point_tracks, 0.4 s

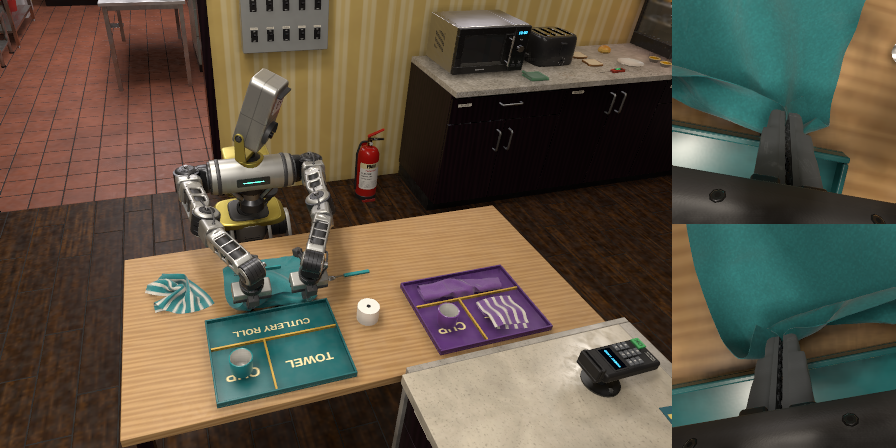R -259 246 1598, -15 55 82, 95 -13 26, 1. L -94 221 1644, -14 55 82, 96 -14 26, 2. Base. Camera 1178, 4 -81 -58
0: (250.5, 285.6, 1.499)
1: (246.3, 304.2, 1.595)
2: (253.4, 303.0, 1.600)
10: (308.7, 275.3, 1.546)
11: (308.3, 292.8, 1.647)
12: (301.5, 294.0, 1.642)
base: (0.000, 0.000, 0.000)

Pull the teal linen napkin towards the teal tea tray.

0: (250.5, 285.6, 1.499)
1: (243.2, 304.7, 1.592)
2: (256.5, 302.4, 1.603)
10: (308.7, 275.3, 1.546)
11: (310.2, 292.4, 1.649)
12: (299.6, 294.3, 1.640)
